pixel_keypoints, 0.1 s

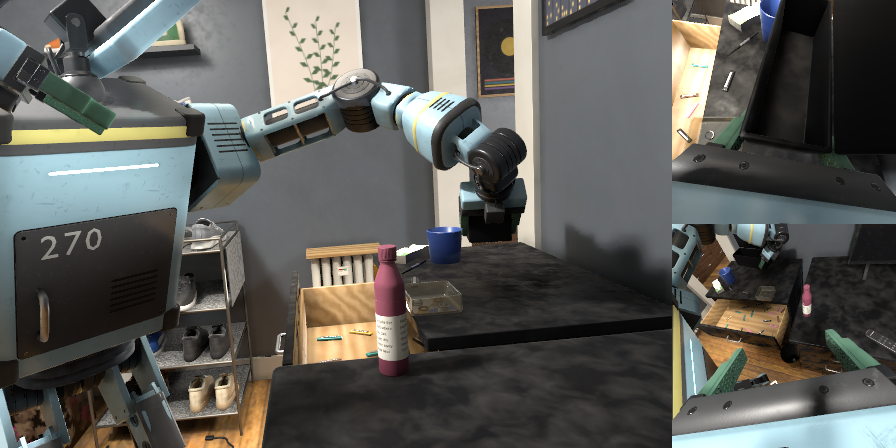R -283 -124 610, 75 49 45, 46 10 -88, 110. L 300 7 1007, 17 58 80, 98 -6 -17, 80. Camera 1178, -7 -99 -15

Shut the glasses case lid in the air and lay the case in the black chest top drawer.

R159249500 L647439483674496475626498488
